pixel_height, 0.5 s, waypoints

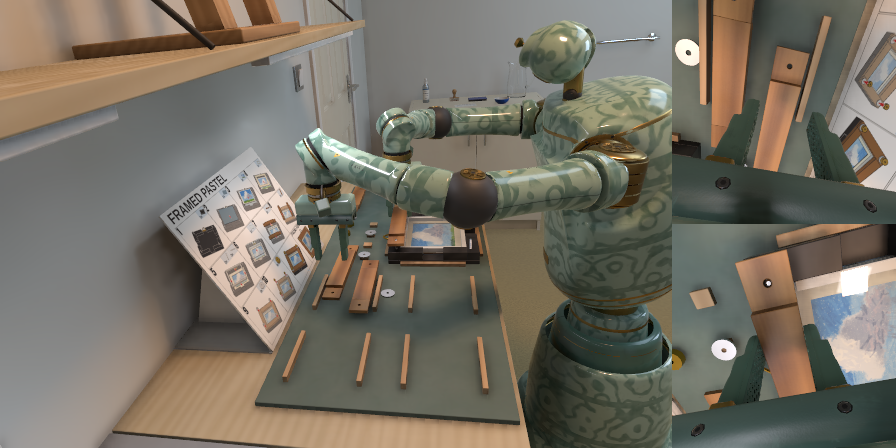R 115 462 1113, 0 100 -1, 98 0 -19, 35. L -53 440 870, 1 100 -1, -98 1 22, 44. Base. Camera 531, -4 40 92, 100 10 0

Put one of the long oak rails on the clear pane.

R399216053500500500490 L331253091 B500501500
